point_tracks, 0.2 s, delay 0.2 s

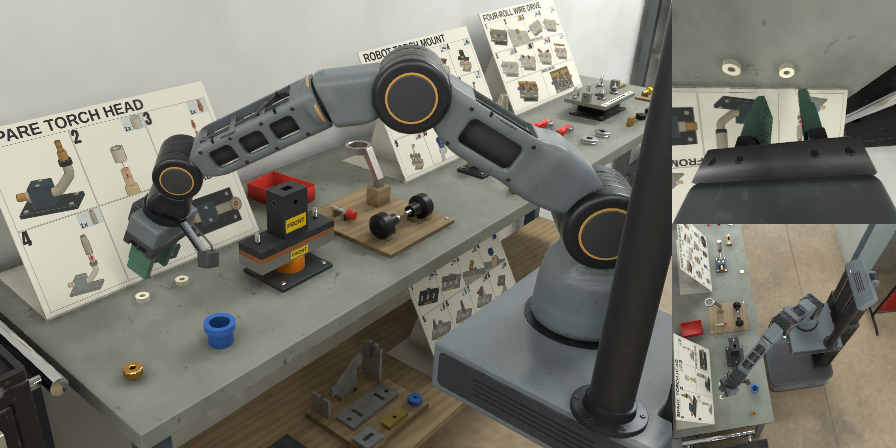R -291 56 1095, -39 73 57, -44 40 -81, 35. Base. Camera 616, 1 -89 -45
0: (167.6, 201.8, 1.026)
1: (159.4, 251.5, 1.117)
2: (136.6, 266.9, 1.073)
base: (0.000, 0.000, 0.000)

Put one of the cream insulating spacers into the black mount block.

0: (167.8, 203.6, 1.030)
1: (159.3, 252.8, 1.120)
2: (136.7, 268.4, 1.076)
